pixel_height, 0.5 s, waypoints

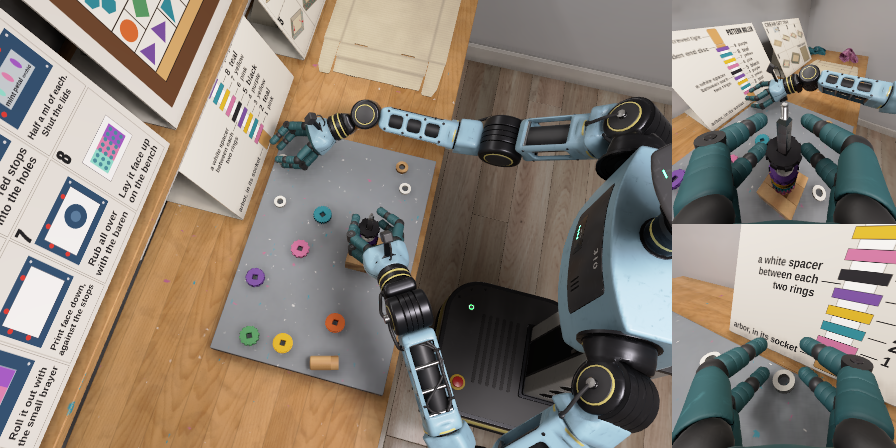R -114 1200 669, -90 37 -24, -26 0 97, 33, tips 19 -25 131, 19 24 131, -19 24 131, -19 -24 131. L 80 1047 427, -26 37 89, 96 0 28, 34, tips 19 25 131, 19 -25 131, -19 -27 131, -19 27 131. Base. Camera 1264, 1 93 38, 100 -1 0

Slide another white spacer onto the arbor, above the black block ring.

R281155047500500500501t500500500i500501500m500501500r500499500 L368228187500500500501t500500500i500500500m500516496r500484496 B500500500
